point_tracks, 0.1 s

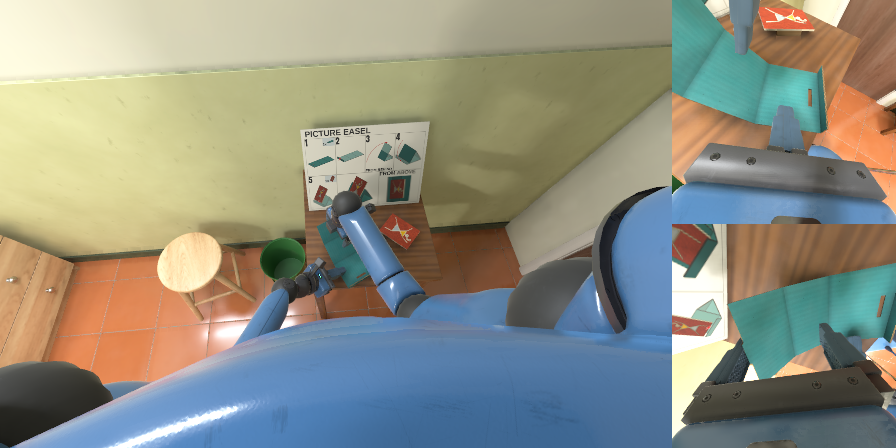R 8 21 940, -9 31 95, 51 83 -23, 94. L 16 159 950, 72 -13 69, 51 77 -38, 0. Base. Camera 1701, 0 -45 -89
0: (341.4, 217.5, 0.826)
1: (328.9, 215.1, 0.953)
2: (346.4, 244.0, 0.927)
10: (312.1, 280.3, 0.868)
11: (341.4, 273.1, 0.946)
12: (338.3, 268.1, 0.954)
base: (0.000, 0.000, 0.000)

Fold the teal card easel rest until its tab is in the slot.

0: (351.8, 231.2, 0.799)
1: (335.8, 223.2, 0.922)
2: (353.5, 254.0, 0.907)
10: (312.8, 281.8, 0.873)
11: (341.4, 275.2, 0.953)
12: (338.4, 270.2, 0.961)
